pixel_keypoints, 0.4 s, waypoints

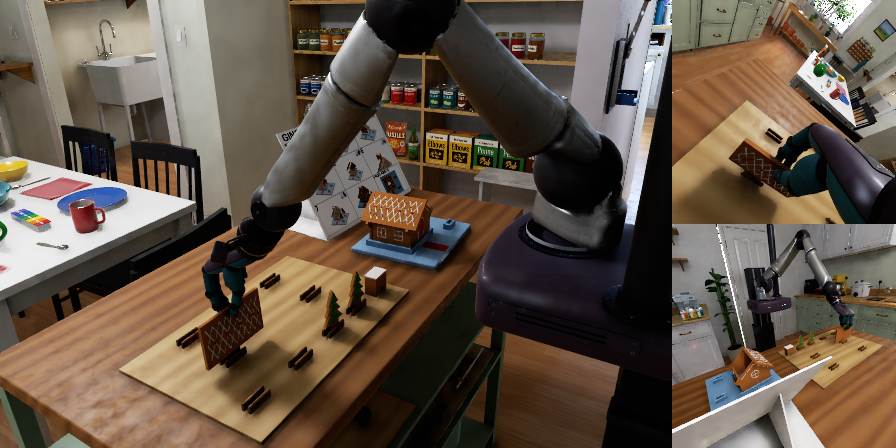R -184 147 957, 5 91 41, -85 -18 49, 3, tips 15 38 124, 24 56 125, 6 55 125, -10 38 59, -21 39 54. Base. Camera 629, -4 -91 -41

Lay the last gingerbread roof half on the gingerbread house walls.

R435422581452512580444513572t501511496i499495498m500495497r500500500l500500501 B500500500
